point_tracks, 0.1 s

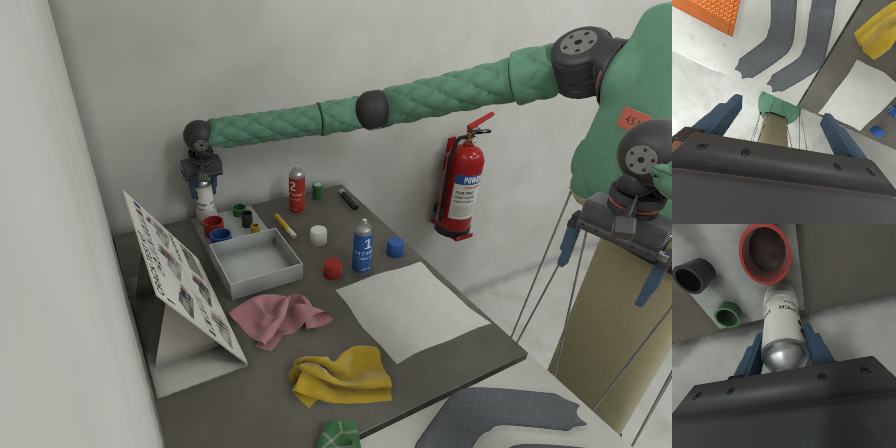R -405 -99 1453, -15 68 72, -88 23 -41, 51. L 410 81 733, -3 84 54, -65 -43 62, 110. Base. Camera 838, 3 -84 -55
0: (200.4, 160.1, 1.367)
1: (213.9, 188.2, 1.467)
2: (190.8, 193.0, 1.438)
10: (629.8, 209.3, 0.668)
11: (560.9, 255.9, 0.774)
12: (645.6, 298.1, 0.693)
base: (0.000, 0.000, 0.000)

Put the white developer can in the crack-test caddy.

0: (201.4, 162.2, 1.371)
1: (213.1, 190.5, 1.469)
2: (193.4, 194.5, 1.444)
10: (630.7, 209.5, 0.668)
11: (561.6, 256.0, 0.773)
12: (646.4, 298.3, 0.692)
